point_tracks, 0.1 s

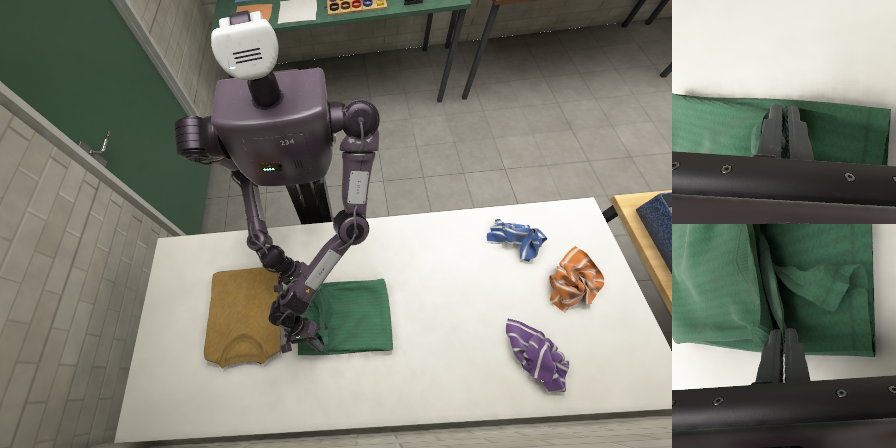R -91 236 1192, 59 59 55, -80 31 52, 2. L -58 427 1096, 56 70 44, -80 32 51, 3. Base. Camera 2014, -9 -45 -89
0: (289.5, 269.3, 1.126)
1: (313.0, 285.0, 1.186)
2: (308.5, 286.3, 1.198)
10: (296.7, 327.2, 1.043)
11: (315.5, 346.8, 1.102)
12: (320.7, 345.9, 1.090)
base: (0.000, 0.000, 0.000)

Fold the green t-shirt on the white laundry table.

0: (284.8, 271.3, 1.140)
1: (308.7, 286.5, 1.199)
2: (304.9, 287.6, 1.209)
10: (293.0, 327.5, 1.057)
11: (312.4, 347.3, 1.112)
12: (317.0, 346.6, 1.101)
